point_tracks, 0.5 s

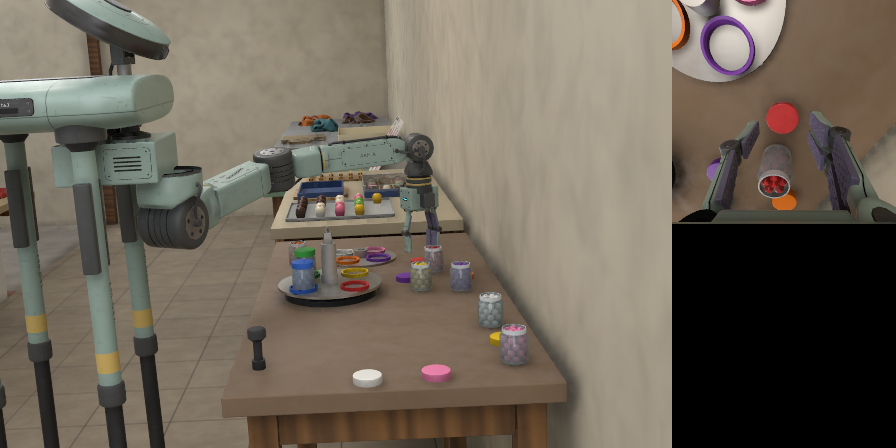R 214 51 2139, 5 98 20, 88 -14 46, 62. Base. Camera 539, -5 -98 -20
0: (418.2, 196.3, 2.116)
1: (406.0, 245.5, 2.120)
2: (433.2, 240.7, 2.158)
base: (0.000, 0.000, 0.000)

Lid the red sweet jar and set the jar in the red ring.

0: (417.9, 200.6, 2.118)
1: (405.8, 249.8, 2.123)
2: (433.0, 244.8, 2.160)
